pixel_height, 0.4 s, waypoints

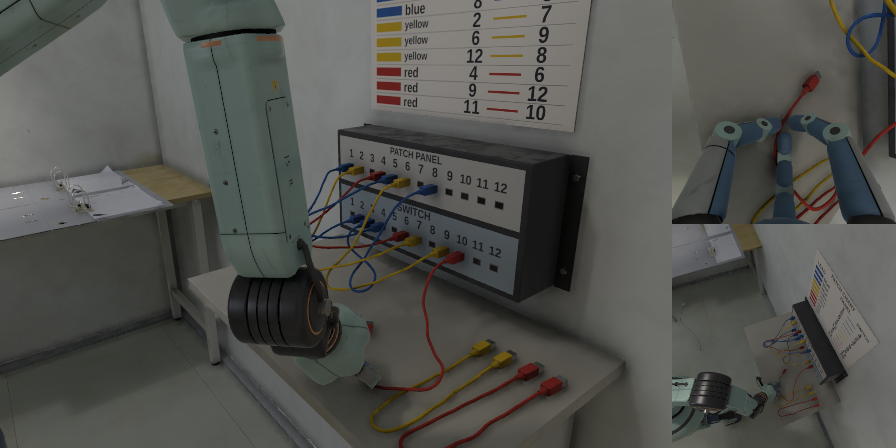R 13 398 565, 28 70 65, 93 -36 -1, 11, tips 0 -12 144, 12 7 146, -12 8 145. Base. Camera 414, -1 34 94, 100 3 0

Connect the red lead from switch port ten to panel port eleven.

R352361013500500500489t500504499i490494495m509494496 B500500500
